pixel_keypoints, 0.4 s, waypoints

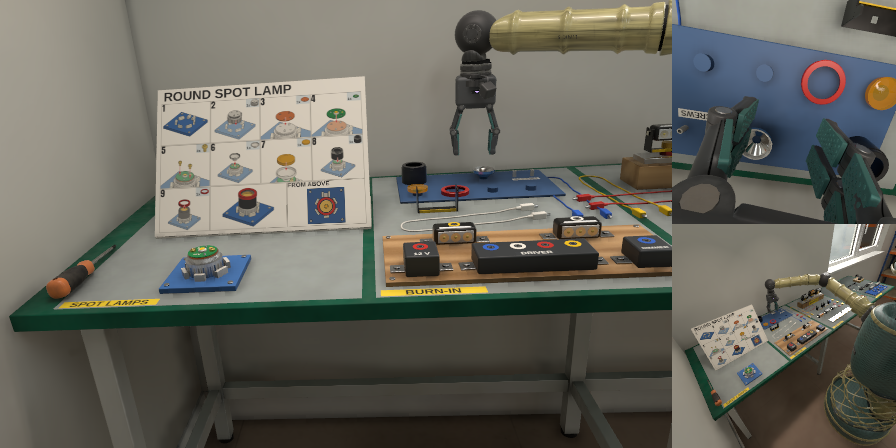R 300 -171 1154, 6 94 34, -98 0 20, 62. Base. Camera 367, -7 -93 -35

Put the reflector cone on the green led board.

R646310548663388551627390543 B500500500
